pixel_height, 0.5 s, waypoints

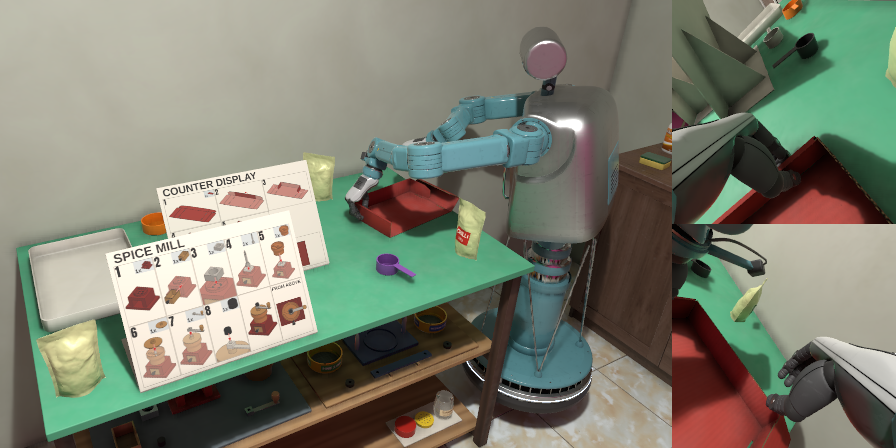R 256 831 1851, -16 98 13, -80 -20 56, 28, tips 16 28 124, 19 72 125, 2 69 126. L 91 912 1668, 13 98 12, 76 -18 63, 2, tips 14 -28 124, 19 -44 123, 4 -45 125. Base. Camera 936, 1 49 87, 100 -2 0

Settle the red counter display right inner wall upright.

R424161130492429482508t499495501i502500500m501504499 L358216018499500500498t502485496i500506498m500502498 B500500500
